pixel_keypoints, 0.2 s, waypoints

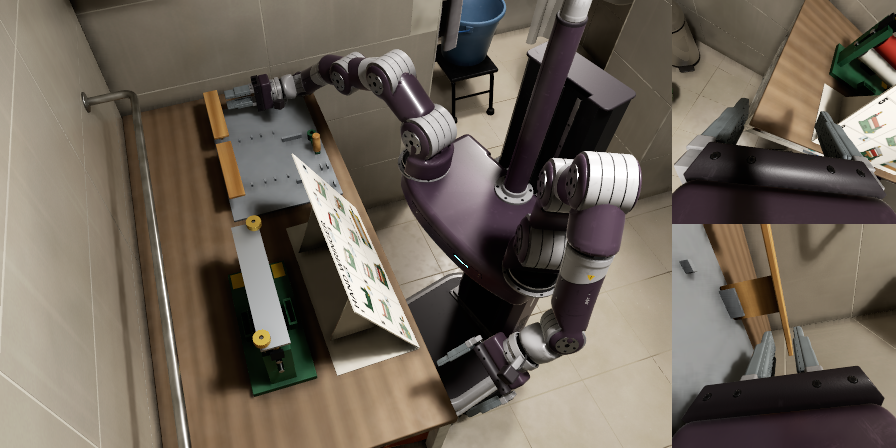R -310 -363 1646, -96 25 -14, -4 -60 -80, 28. L 234 305 1067, -68 55 48, -48 -83 28, 94. Base. Camera 1170, -3 -60 -80

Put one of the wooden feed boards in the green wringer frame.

R426303497388325497385306497 L674697500606698500638780500 B500500500
